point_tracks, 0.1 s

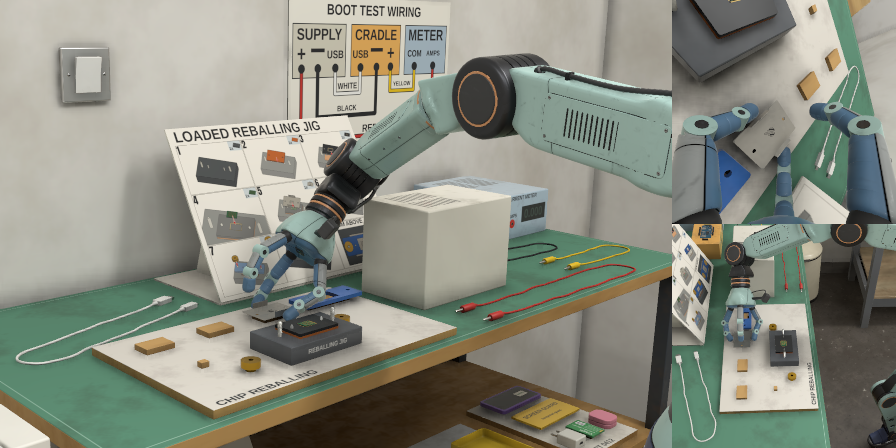R -102 111 1351, -52 79 -33, -85 -44 29, 66, tips 0 -41 147, 36 21 146, -36 21 146. Camera 445, 2 -98 -22
0: (309.2, 234.2, 1.390)
1: (290.4, 312.2, 1.338)
2: (242.0, 284.9, 1.364)
3: (0.000, -0.041, 0.147)
4: (0.036, 0.021, 0.146)
5: (-0.036, 0.021, 0.146)

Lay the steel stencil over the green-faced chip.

0: (309.1, 234.4, 1.390)
1: (283.7, 308.7, 1.342)
2: (248.1, 288.6, 1.360)
3: (0.000, -0.030, 0.147)
4: (0.026, 0.015, 0.146)
5: (-0.026, 0.015, 0.146)
